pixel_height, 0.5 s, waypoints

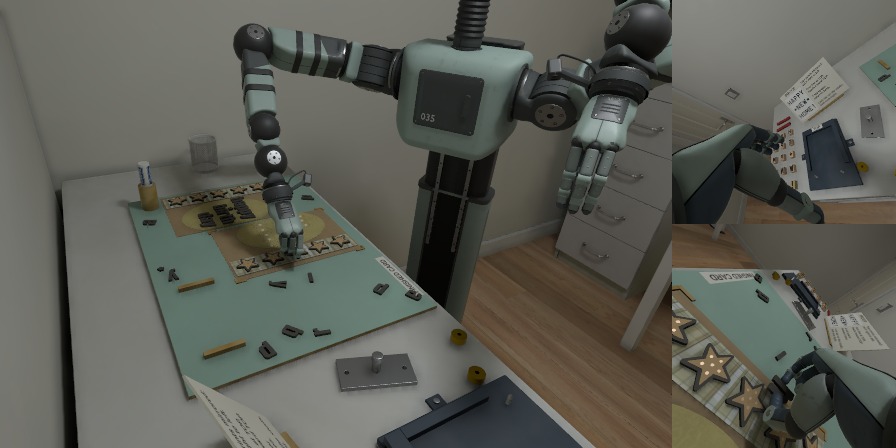R -68 551 810, 1 100 -1, 41 -1 -91, 9, tips 15 24 91, 15 53 92, 5 38 53, -9 36 47. L 315 237 524, 0 100 0, 52 0 85, 81, tips 13 10 103, 18 -89 104, 3 -89 105, -11 -90 102. Base. Camera 584, 2 50 86, 100 -5 0

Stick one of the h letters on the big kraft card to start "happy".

R273239027500486500491t500506497i501493497m500500500r500500500 L571186347500500500500 B500500500
